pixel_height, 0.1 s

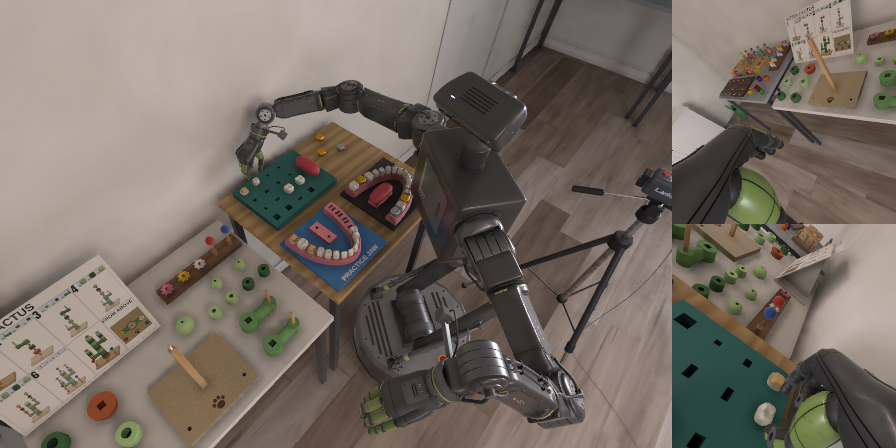R -286 1040 1024, 1 100 -1, -66 0 -75, 23, tips 15 21 124, 15 74 125, 6 43 74, -10 40 66, -21 39 59. L 121 797 186, 0 100 0, 98 0 18, 96, tips 15 12 123, 21 -106 124, 4 -106 125, -13 -107 122, -28 -104 102. Base. Camera 1124, 1 80 61, 100 -1 0

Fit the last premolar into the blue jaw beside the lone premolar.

R253172081500501500501t500500500i500500500m500500500r500500500l500500500 L394401327 B500500500
